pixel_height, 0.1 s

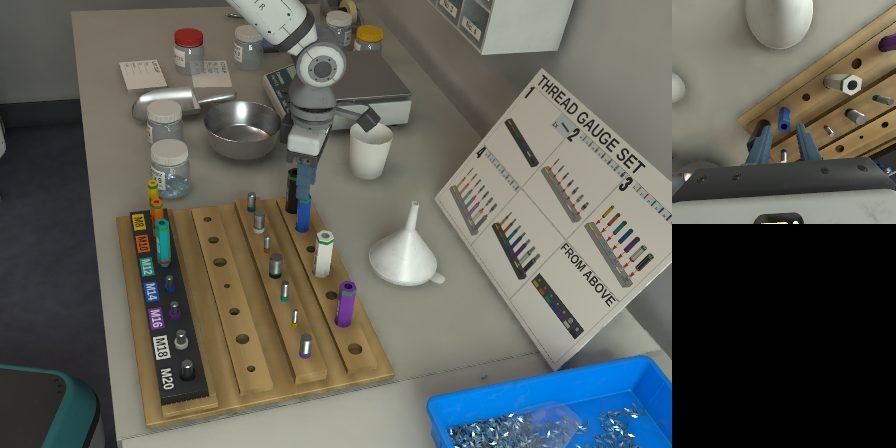R 21 669 912, 0 100 0, -21 0 -98, 33. Base. Camera 782, 7 63 77, 99 -10 0

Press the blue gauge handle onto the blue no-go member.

R305183113500500500500 B500500500
